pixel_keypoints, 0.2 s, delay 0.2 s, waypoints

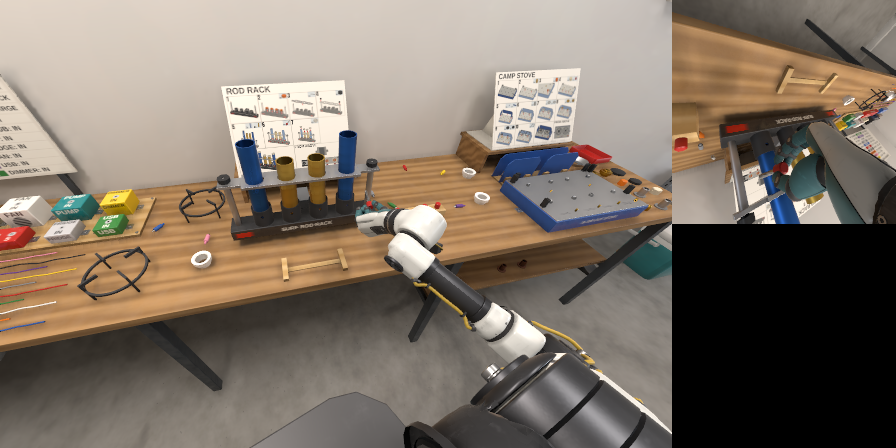R 96 -45 708, -6 -62 78, -71 58 40, 9, tips 15 33 124, 24 56 125, 7 59 125, -10 43 56, -22 41 51. Base. Head -28 42. Camera 649, 1 -72 -69

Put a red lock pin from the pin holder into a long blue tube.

R544533529531481513527489509t500512496i499496499m499493497r500499500l500500500 B500500500
